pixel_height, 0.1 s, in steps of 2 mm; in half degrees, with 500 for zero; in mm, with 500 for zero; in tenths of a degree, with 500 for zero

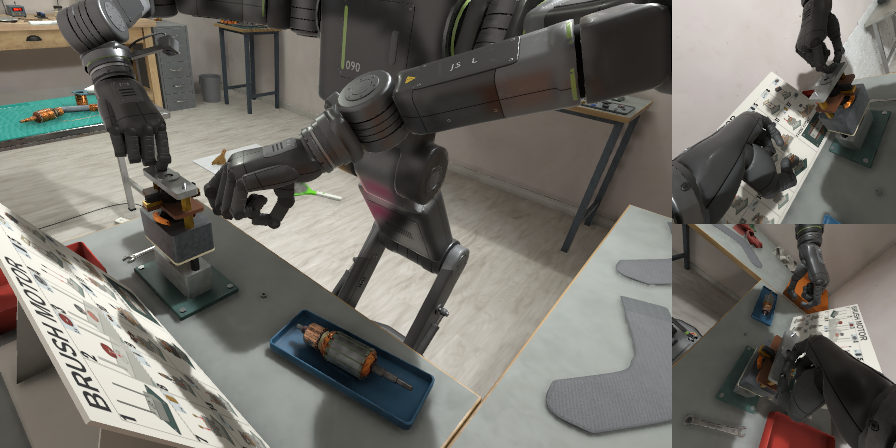R -273 282 595, -2 100 -1, 67 1 -74, 0, tips 18 36 106, 20 56 107, 7 44 63, -11 43 56, -22 42 51. L -106 285 454, -30 95 -6, 93 31 18, 10, tips 17 -29 106, 18 -65 108, 6 -43 74, -10 -40 66, -21 -39 59. Base. Camera 1303, 3 52 85, 100 -6 0

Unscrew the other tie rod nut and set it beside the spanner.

R154171509501443499501t501507497i501492495m500500500r500500500l500500500 L240223509500500500501t500501500i500500500m500500500r500500500l500500500 B500500500
